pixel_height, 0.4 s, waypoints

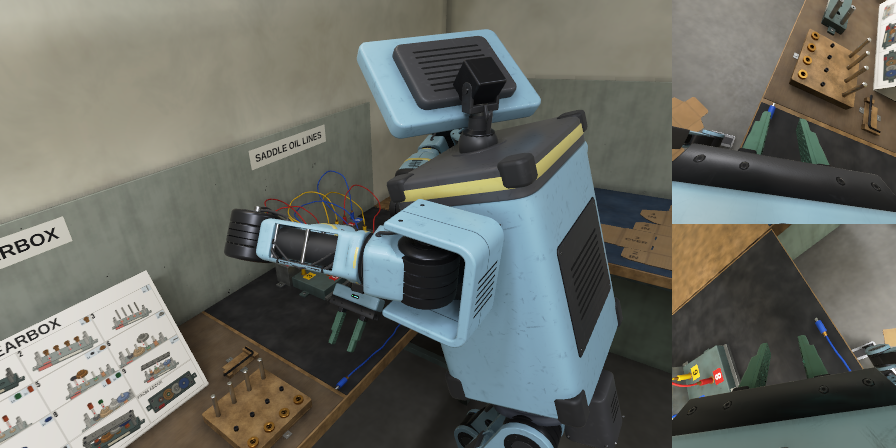R 227 646 1149, 38 80 47, 56 21 -80, 39. L -38 670 764, -41 75 -52, -85 -11 51, 37. Base. Camera 760, -3 44 90, 100 8 0

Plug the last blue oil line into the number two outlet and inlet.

R447259067507481467500 L343364054472514504503 B500500500
